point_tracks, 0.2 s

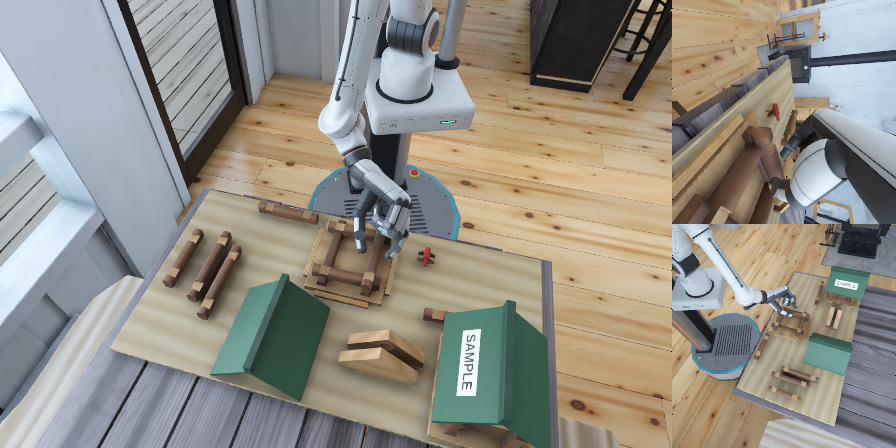R 91 55 985, -21 98 6, 96 22 -18, 23, tips 21 36 176, 22 97 178, 10 63 97, -14 57 88, -31 57 78. Base. Camera 872, 0 -64 -77
0: (387.1, 195.2, 0.977)
1: (366.2, 245.5, 0.989)
2: (384.9, 249.9, 0.981)
3: (0.021, 0.036, 0.176)
4: (0.022, 0.097, 0.178)
5: (0.010, 0.063, 0.097)
6: (-0.014, 0.057, 0.088)
7: (-0.031, 0.057, 0.078)
base: (0.000, 0.000, 0.000)

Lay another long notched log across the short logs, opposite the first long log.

0: (386.0, 188.8, 0.958)
1: (361.7, 238.5, 0.975)
2: (380.0, 244.2, 0.967)
5: (0.008, 0.062, 0.104)
6: (-0.014, 0.057, 0.092)
7: (-0.030, 0.056, 0.083)
